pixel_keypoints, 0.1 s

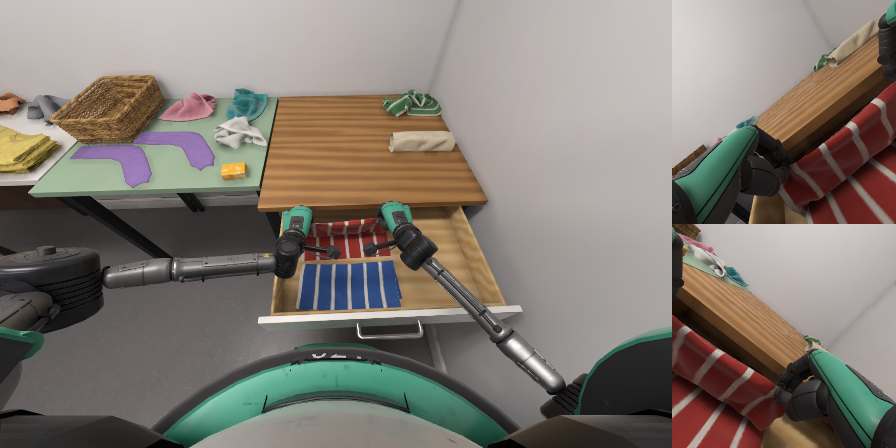R 142 -13 694, -6 13 99, -11 -99 13, 0, tips 19 46 122, 23 58 126, 5 51 124, -12 48 122, -27 50 109. L -83 -1 686, 2 13 99, -3 99 -13, 0, tips 12 -49 121, 24 -54 125, 2 -56 126, -13 -48 122, -28 -50 109. Base. Head 0 52. Camera 1349, 0 -57 -82

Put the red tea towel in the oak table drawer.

R557494505t501525486i496477490m500493496r500500500l500500500 L465500505t507476486i495519491m502512494r500500500l500500500 B500500500
